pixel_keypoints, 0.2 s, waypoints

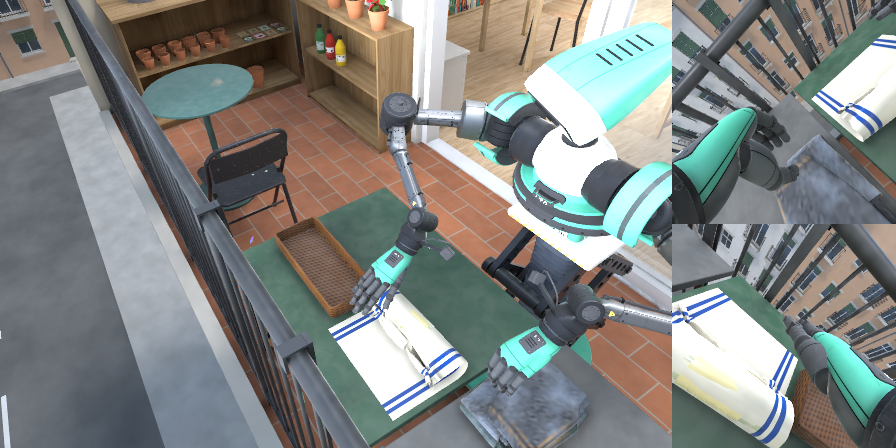R 138 189 1250, -1 77 63, -78 39 -49, 30, tips 56 104 74, 27 144 97, 4 154 102, -17 145 97, -39 121 88. L 351 307 1002, 0 75 66, 93 -23 27, 35, tips 15 -22 125, 21 -71 125, 4 -72 126, -12 -72 122, -27 -74 109. Base. Camera 1093, -8 -73 -68

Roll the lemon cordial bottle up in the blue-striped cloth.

R578562520576609515560620510t500500500i500500500m499499501r499500500l500502497 L683669500681714501656728499t500500500m500500500l499501500 B500500500
